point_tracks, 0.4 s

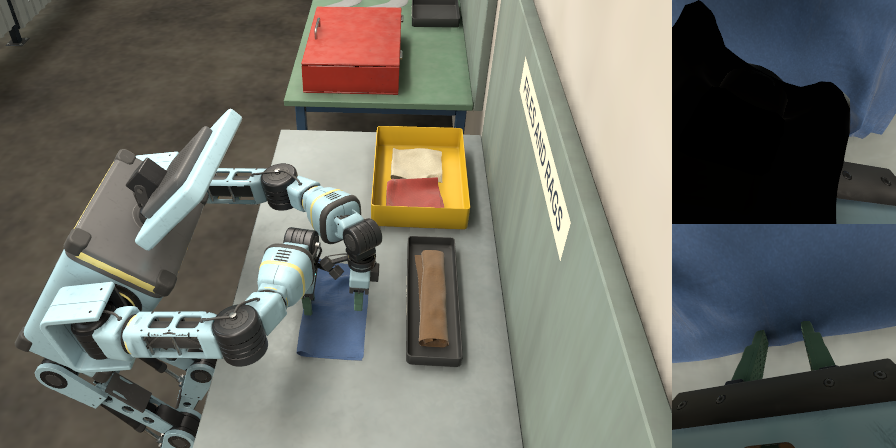R -69 203 1697, 6 76 64, -8 65 -76, 41. L 58 187 1673, -2 75 66, 8 -65 75, 46. Base. Camera 1276, -3 -76 -65
0: (303.8, 268.9, 1.620)
1: (309.6, 293.8, 1.720)
2: (306.9, 311.3, 1.674)
10: (359.9, 263.0, 1.594)
11: (358.7, 287.5, 1.698)
12: (357.2, 306.8, 1.648)
base: (0.000, 0.000, 0.000)

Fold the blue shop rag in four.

0: (303.8, 270.0, 1.621)
1: (309.5, 295.5, 1.720)
2: (306.9, 311.8, 1.677)
10: (360.1, 263.1, 1.594)
11: (358.9, 287.6, 1.698)
12: (357.4, 306.9, 1.648)
